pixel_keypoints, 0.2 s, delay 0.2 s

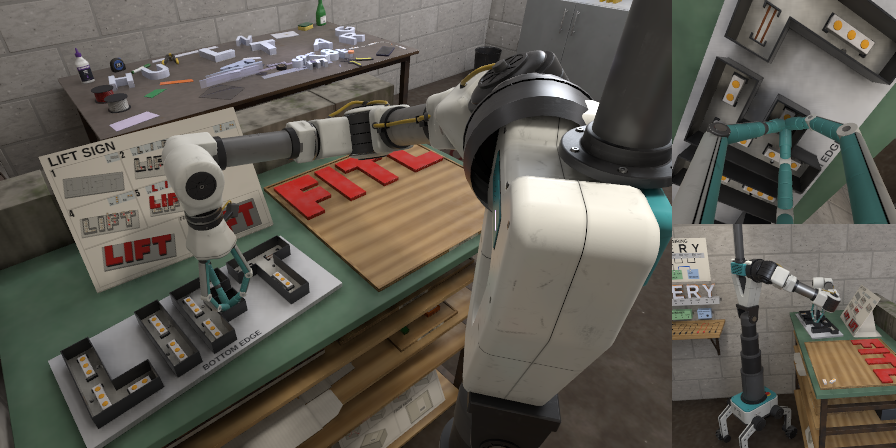R -213 156 882, 3 80 61, 66 44 -61, 0, tips 0 -4 199, 6 4 199, -4 4 199. Base. Camera 1549, -3 -80 -60

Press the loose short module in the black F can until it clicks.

R386521485393585493403601478t500487501i509505501m490504501 B500500500
